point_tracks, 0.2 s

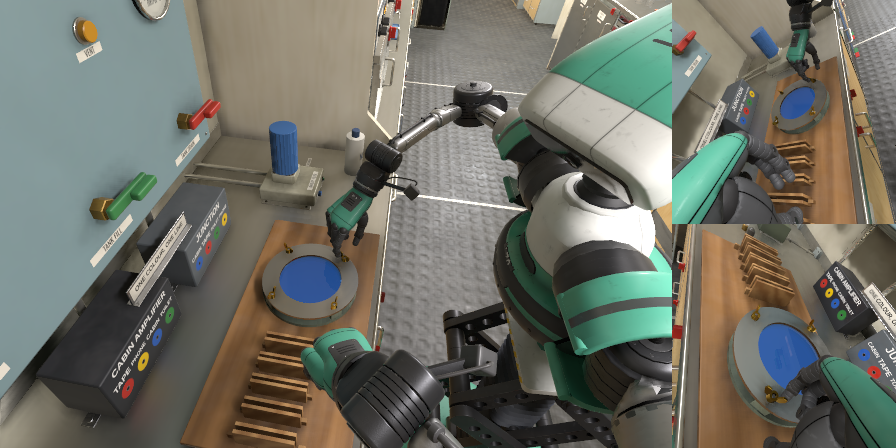R 28 52 922, -3 73 68, -74 43 -51, 24, tips 15 22 124, 15 77 126, 6 43 74, -10 40 66, -21 39 59. L 16 211 514, -3 74 68, 34 64 -69, 25, tips 15 -27 124, 23 -67 126, 6 -68 125, -10 -40 66, -22 -39 59. Base. Camera 722, 4 -74 -68
0: (349.9, 205.8, 0.841)
1: (353.7, 241.1, 0.933)
2: (339.9, 249.8, 0.911)
3: (0.015, 0.022, 0.124)
4: (0.015, 0.077, 0.126)
5: (0.006, 0.043, 0.074)
6: (-0.010, 0.040, 0.066)
7: (-0.021, 0.039, 0.059)
10: (353.5, 335.9, 0.433)
11: (353.8, 403.4, 0.498)
12: (341.2, 370.8, 0.530)
13: (0.015, -0.027, 0.124)
14: (0.023, -0.067, 0.126)
15: (0.006, -0.068, 0.125)
16: (-0.010, -0.040, 0.066)
17: (-0.022, -0.039, 0.059)
base: (0.000, 0.000, 0.000)

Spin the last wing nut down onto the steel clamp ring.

0: (356.3, 204.4, 0.845)
1: (359.2, 239.8, 0.937)
2: (346.1, 248.1, 0.916)
3: (0.015, 0.021, 0.124)
4: (0.014, 0.073, 0.126)
5: (0.006, 0.044, 0.074)
10: (353.8, 335.7, 0.433)
11: (354.0, 403.2, 0.498)
12: (341.4, 370.7, 0.530)
14: (0.024, -0.067, 0.125)
16: (-0.010, -0.041, 0.065)
17: (-0.021, -0.039, 0.059)
